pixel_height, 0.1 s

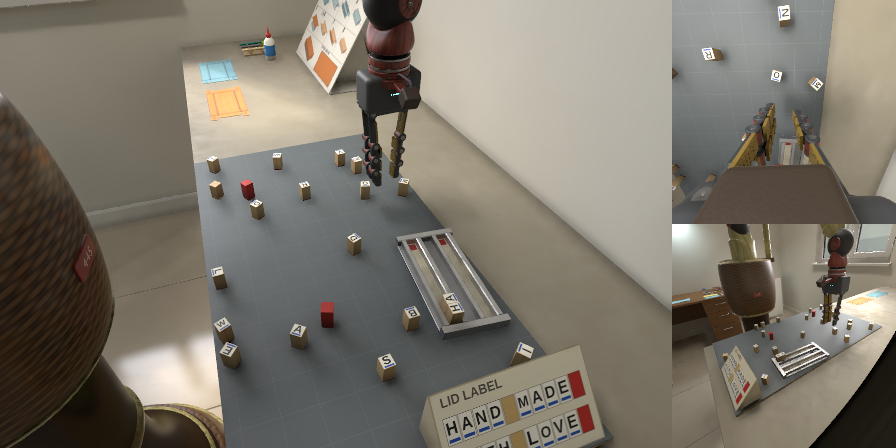R 80 409 631, 2 100 0, 94 -2 33, 28. Camera 522, -1 65 76, 100 2 0

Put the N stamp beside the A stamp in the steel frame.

R371151112500496501500
